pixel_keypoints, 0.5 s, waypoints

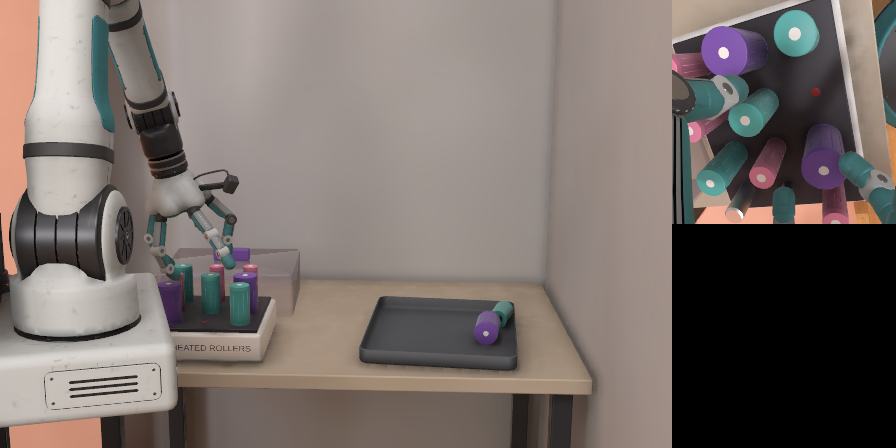R -227 55 1582, 22 92 33, -93 30 -23, 84, tips 0 -50 147, 113 -36 129, 29 41 147, -29 40 147, -112 -36 130. Base. Camera 554, 0 -98 -22

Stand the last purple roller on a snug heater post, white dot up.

R386442505428547481372545527t500499500i500500500m501502500r499502500l499500498 B500500500
